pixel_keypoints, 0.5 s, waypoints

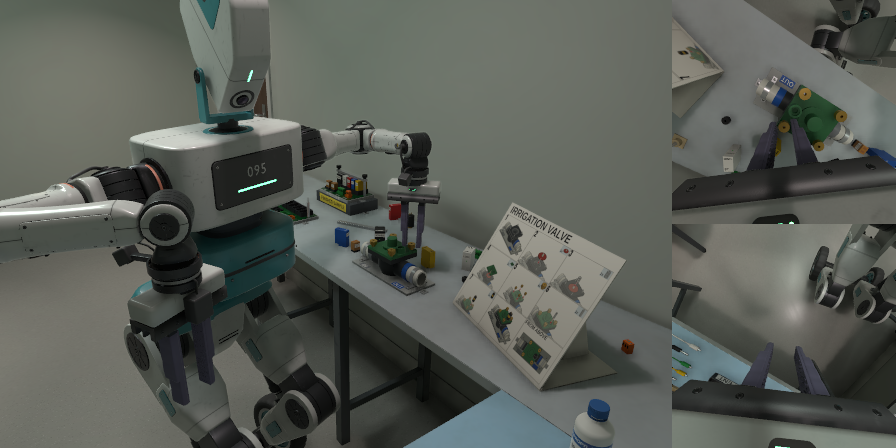R -207 233 705, 2 93 36, 51 -32 80, 39. L 202 47 1290, 2 93 37, -95 -9 28, 26. Base. Camera 616, -2 -93 -36

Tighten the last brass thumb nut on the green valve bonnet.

R347631500 L576461500569524499580526502 B500500500
